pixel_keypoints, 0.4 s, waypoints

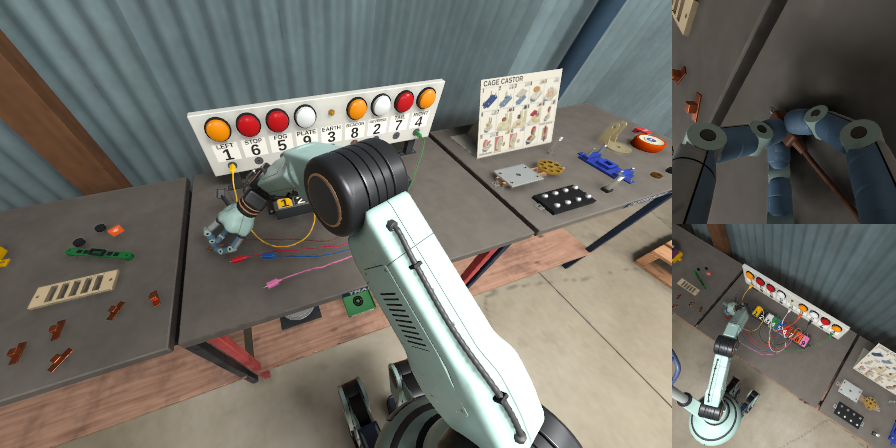R -338 58 674, -69 64 33, 62 30 73, 4, tips 0 -6 142, 12 2 144, -12 2 144. Base. Head -18 50. Camera 567, 0 -65 -76

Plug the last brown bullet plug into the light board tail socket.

R403483481373524477385528486t500513492i473489480m527489480 B500500500 E500500
